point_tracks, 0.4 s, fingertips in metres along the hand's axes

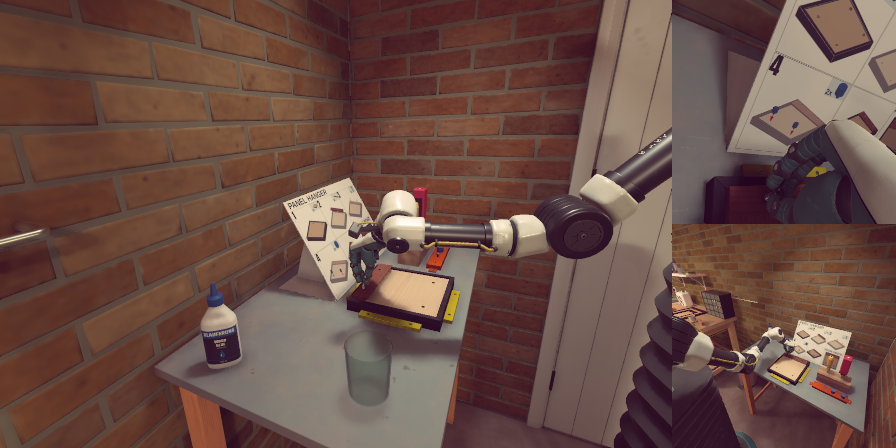R 71 138 819, 3 95 30, -54 -23 81, 3, tips 15 39 124, 24 56 125, 6 56 125, -9 41 59, -22 41 54. Base. Camera 448, -4 -95 -30
0: (362.3, 232.6, 0.783)
1: (365.5, 278.9, 0.810)
2: (360.0, 275.6, 0.828)
3 thumb: (0.015, 0.039, 0.124)
4 index: (0.024, 0.056, 0.125)
5 middle: (0.006, 0.056, 0.125)
6 ring: (-0.009, 0.041, 0.059)
7 little: (-0.022, 0.041, 0.054)
base: (0.000, 0.000, 0.000)

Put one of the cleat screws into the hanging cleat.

0: (362.3, 234.3, 0.785)
1: (365.2, 280.2, 0.812)
2: (360.4, 277.3, 0.828)
3 thumb: (0.015, 0.043, 0.123)
4 index: (0.023, 0.053, 0.125)
5 middle: (0.006, 0.054, 0.124)
6 ring: (-0.010, 0.041, 0.060)
7 little: (-0.021, 0.040, 0.054)
